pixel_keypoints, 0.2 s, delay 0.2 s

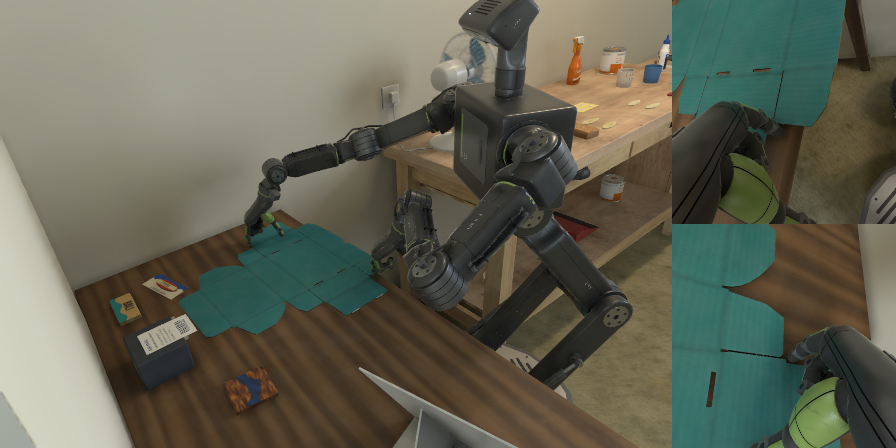R -222 46 1501, 29 81 51, -94 35 -3, 61, tips 15 -4 125, 14 100 124, 6 44 74, -10 40 66, -22 39 59. L 155 127 1283, 29 85 44, 93 -15 -33, 62, tips 15 5 125, 17 -100 125, 6 -44 74, -10 -40 66, -21 -39 60. Base. Camera 778, -10 -87 -49

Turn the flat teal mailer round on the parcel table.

R425479488453520484426534490t500500500i502500500m500500500r500500500l500500499 L547533460576589454543592464t500499499i498499500m500500500r500500500l500500499 B500500500
